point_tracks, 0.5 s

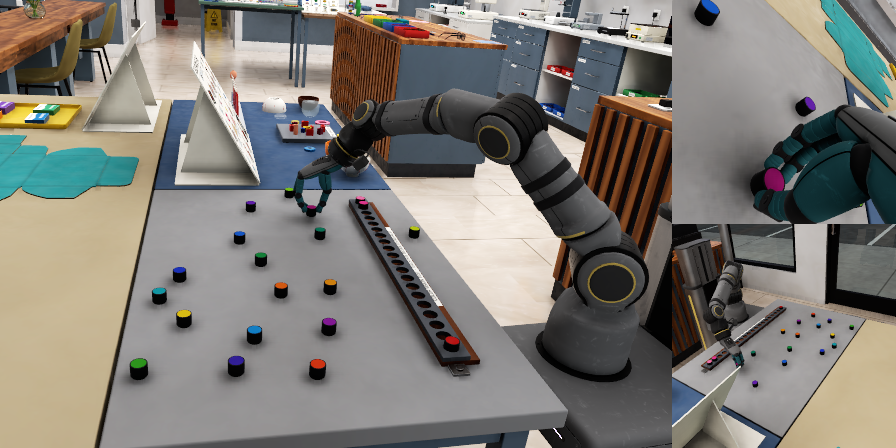R -49 -36 1217, -7 91 40, -99 -12 10, 15, tips 13 25 105, 20 52 105, 6 52 105. Base. Camera 1280, 7 -92 -40
0: (314.4, 149.0, 1.169)
1: (319.2, 206.5, 1.215)
2: (302.5, 204.5, 1.218)
3: (0.013, 0.025, 0.105)
4: (0.020, 0.052, 0.105)
5: (0.006, 0.052, 0.105)
base: (0.000, 0.000, 0.000)

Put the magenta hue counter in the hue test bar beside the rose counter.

0: (349.7, 135.4, 1.168)
1: (349.5, 192.9, 1.216)
2: (339.7, 192.0, 1.217)
3: (0.014, 0.035, 0.102)
4: (0.019, 0.046, 0.104)
5: (0.006, 0.049, 0.104)
